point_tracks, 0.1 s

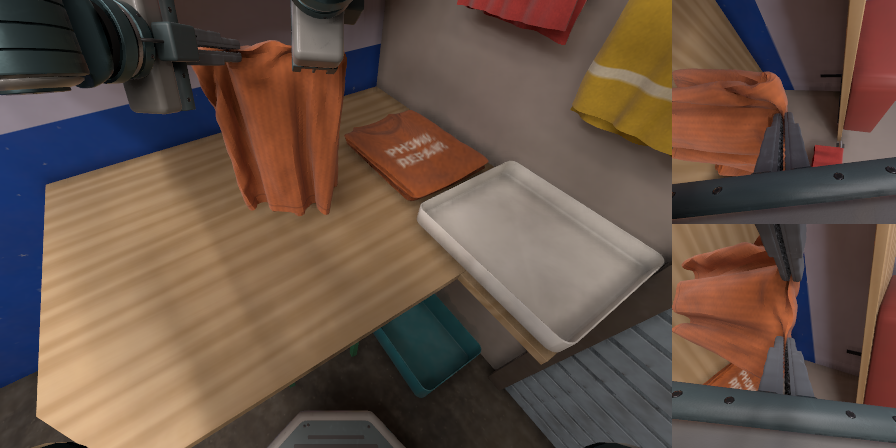R -48 -252 422, -20 -20 96, 1 -98 -21, 4. L -152 -247 420, 27 -45 85, 1 -88 -47, 4. Base. Head 0 50. Camera 1348, 0 -64 -77
0: (312.1, 4.7, 0.307)
1: (301.4, 56.3, 0.424)
2: (301.1, 38.0, 0.419)
10: (163.3, 44.0, 0.318)
11: (226.7, 40.0, 0.414)
12: (229.4, 59.5, 0.425)
base: (0.000, 0.000, 0.000)
head: (0.000, 0.873)

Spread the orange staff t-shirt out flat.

0: (334.5, 2.7, 0.340)
1: (313.1, 43.8, 0.454)
2: (311.9, 28.9, 0.448)
10: (198.5, 45.3, 0.341)
11: (241.7, 34.7, 0.435)
12: (244.5, 50.3, 0.446)
